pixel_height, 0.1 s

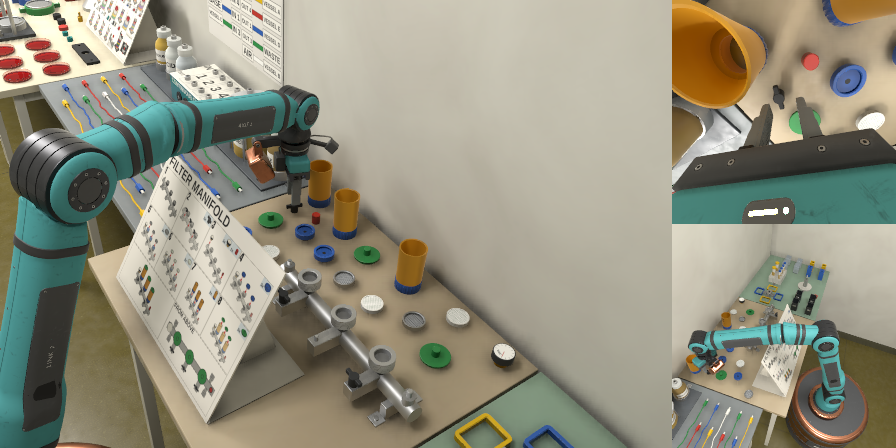R -54 846 1218, 0 100 -1, 27 -1 -96, 34. Base. Camera 901, 3 61 80, 100 -5 0

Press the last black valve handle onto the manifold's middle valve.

R293195046501498500500 B500500500
